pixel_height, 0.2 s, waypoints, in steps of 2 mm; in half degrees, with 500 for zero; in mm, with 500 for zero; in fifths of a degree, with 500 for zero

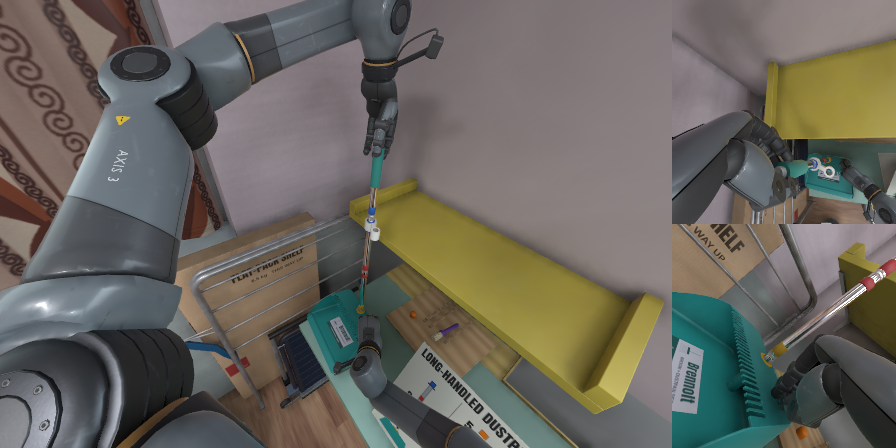R 113 780 419, 26 85 45, 1 -47 88, 0, tips 13 45 119, 24 49 125, 6 54 126, -13 51 121. L 93 187 497, -15 91 -39, -32 -42 -85, 20, tips 17 -30 123, 25 -65 125, 6 -68 125, -14 -59 121. Head 29 38. Camera 1699, 0 61 79, 100 0 0

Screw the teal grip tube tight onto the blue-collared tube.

R369329453498499500500t502501499i500500500m500497499r500500500 L378150756500500500503t500502500i500498500m500499500r500498500 E498501
